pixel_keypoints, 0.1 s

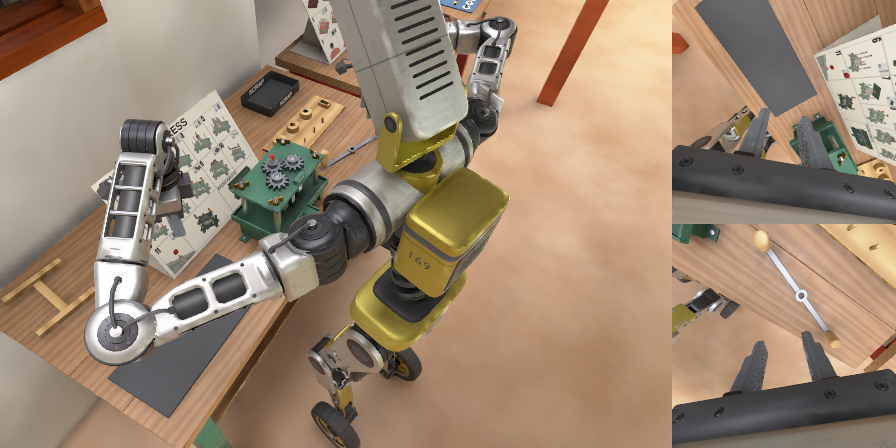R 90 -333 1242, -5 61 79, -29 -77 58, 42. L -305 -3 831, -5 61 79, -29 -77 57, 34. Base. Camera 975, 5 -61 -79

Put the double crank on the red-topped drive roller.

R530281524530343524521325521 L326432500
